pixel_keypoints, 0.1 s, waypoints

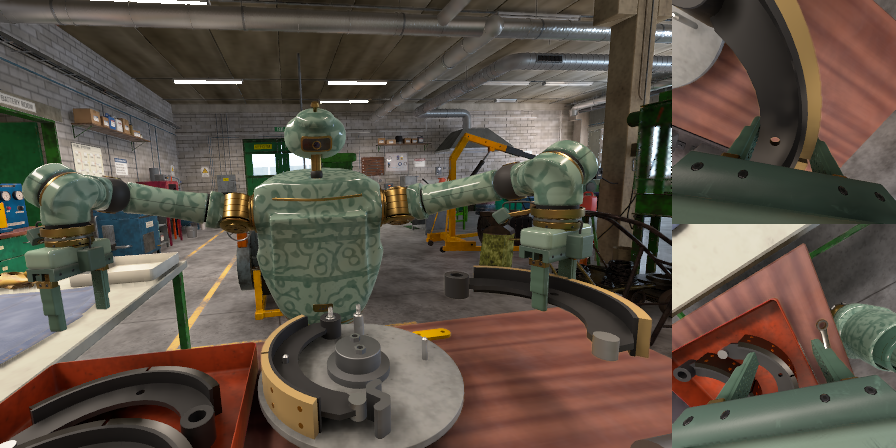R -441 153 533, 3 99 14, 9 -15 98, 74. L 360 123 511, 6 99 15, 90 -12 41, 58. Base. Camera 358, -4 -99 -14

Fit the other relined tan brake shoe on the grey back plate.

R237528506220648502269614502 L627494539643593522610601550 B500500500
